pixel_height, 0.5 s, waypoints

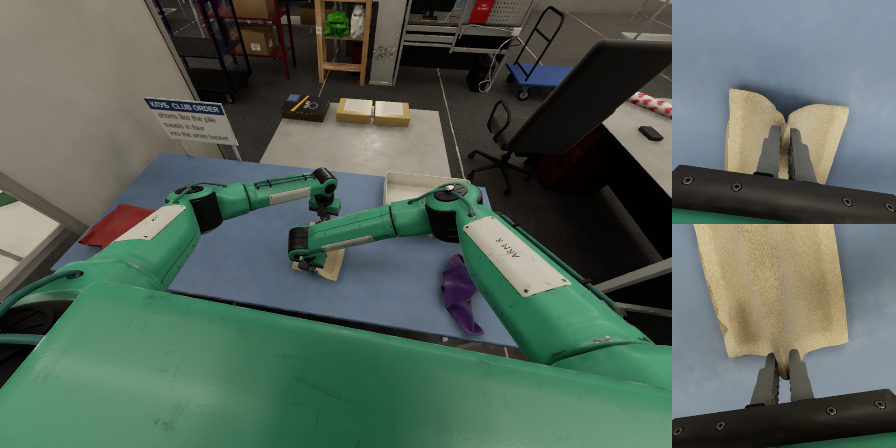R -84 730 334, 4 99 14, 96 0 -27, 12. L -41 730 522, -1 100 -5, 97 0 -26, 10. Base. Head 10 55. Camera 810, 0 82 57, 100 0 0

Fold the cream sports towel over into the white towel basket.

R310254154501498499495 L324208154502498500496 B500500500
